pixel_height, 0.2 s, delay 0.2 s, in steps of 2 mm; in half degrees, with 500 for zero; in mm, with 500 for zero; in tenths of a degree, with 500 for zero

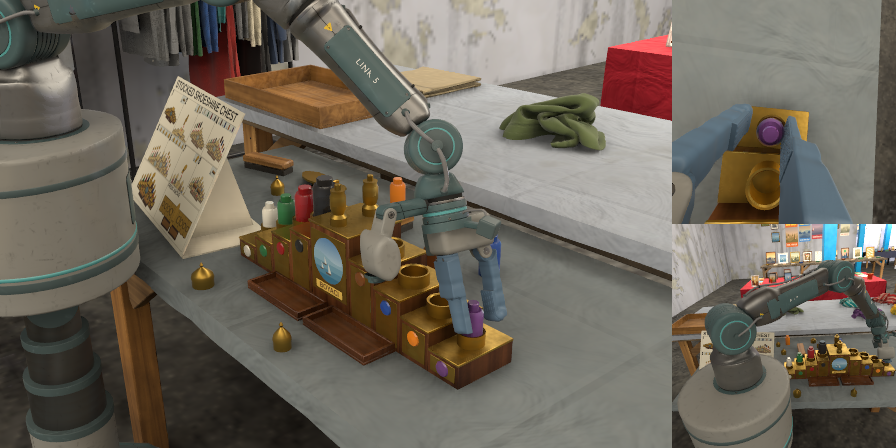R 164 542 941, 16 93 -34, -89 -1 -45, 40. Base. Camera 1340, -1 38 92, 100 3 0

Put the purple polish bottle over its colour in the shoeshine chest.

R464309410 B500500500
